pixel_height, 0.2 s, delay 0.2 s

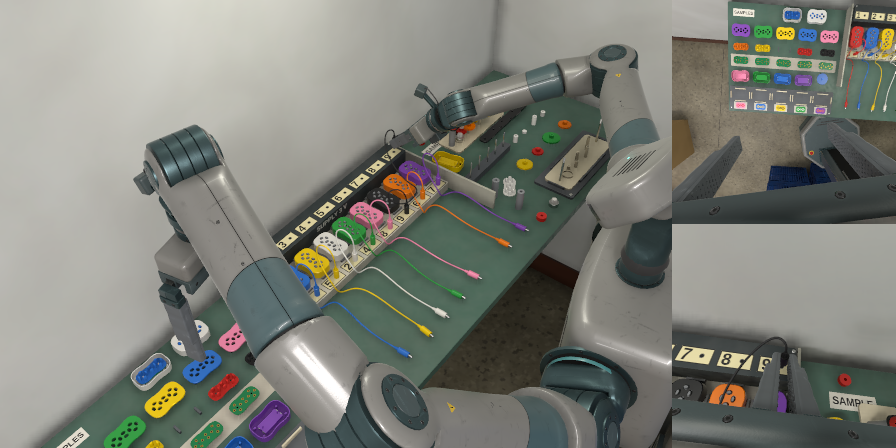R 85 1161 1468, -53 71 47, 66 0 75, 11. L -196 742 590, 0 100 0, 48 0 88, 128. Base. Camera 1264, -5 70 71, 100 7 0

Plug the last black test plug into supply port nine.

R396144092500500500489 L225312522 B500500500
